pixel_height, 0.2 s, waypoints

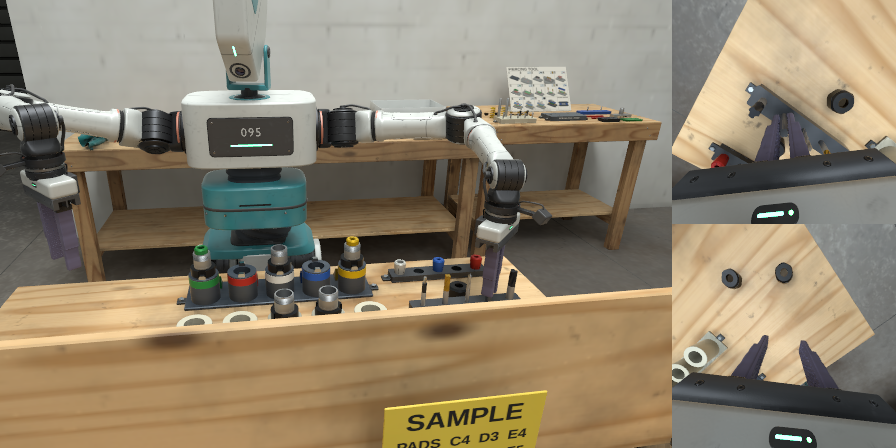R -516 435 850, 0 100 0, -76 0 64, 58. L 341 548 939, 0 100 0, -59 0 -81, 13. Base. Camera 611, 0 39 92, 100 -1 0

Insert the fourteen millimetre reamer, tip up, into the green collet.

L489286067500500500487 B500500500
